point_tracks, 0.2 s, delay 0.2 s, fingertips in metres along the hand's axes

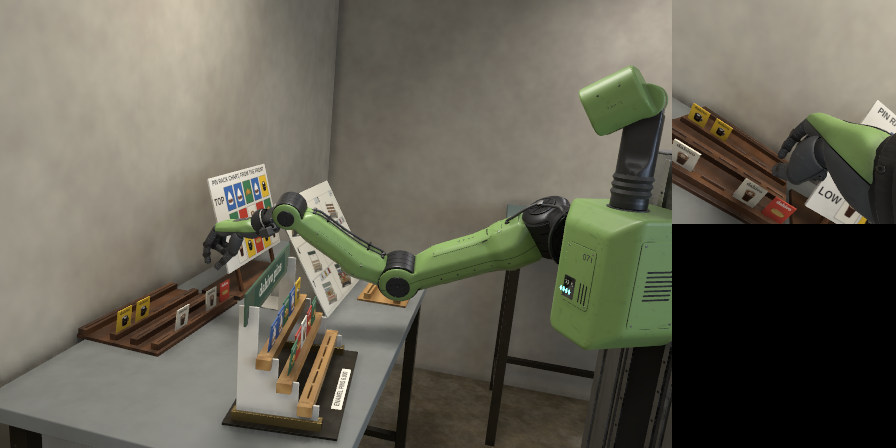R -274 88 1354, -41 85 34, -85 -49 20, 0, tips 20 41 125, 21 67 125, 5 35 76, -9 33 67. Base. Camera 552, 7 -97 -23
0: (234.6, 216.8, 1.313)
1: (219.8, 263.2, 1.352)
2: (212.8, 258.8, 1.356)
3 thumb: (0.020, 0.041, 0.125)
4 index: (0.021, 0.067, 0.125)
5 middle: (0.005, 0.035, 0.076)
6 ring: (-0.009, 0.033, 0.067)
base: (0.000, 0.000, 0.000)

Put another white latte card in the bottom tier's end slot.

0: (234.4, 219.5, 1.315)
1: (219.7, 265.7, 1.353)
2: (212.7, 261.4, 1.357)
3 thumb: (0.020, 0.040, 0.124)
4 index: (0.021, 0.068, 0.126)
5 middle: (0.005, 0.034, 0.077)
6 ring: (-0.009, 0.032, 0.067)
